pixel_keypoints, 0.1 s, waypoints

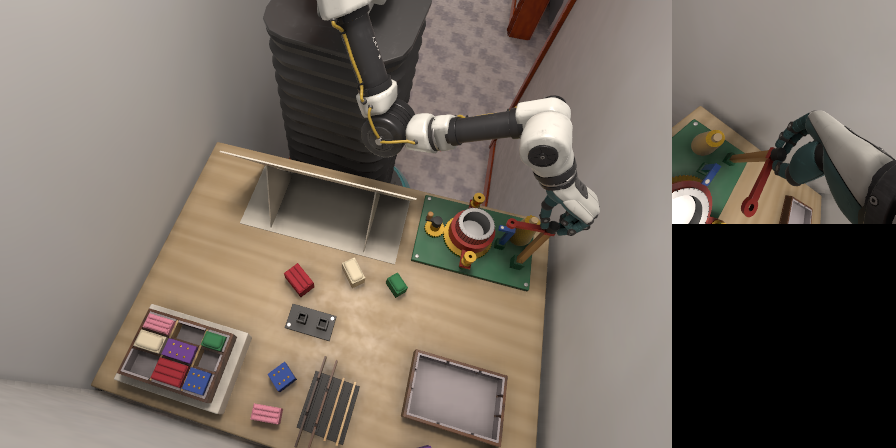R 438 3 798, -4 62 78, 96 25 -14, 16, tips 14 29 124, 23 61 125, 6 60 125, -10 43 56, -22 42 51. Base. Camera 953, -1 -44 -90

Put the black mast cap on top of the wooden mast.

R748438500704496501729505499t500493500i500508500m500509500r500499502l501498502 B500500500
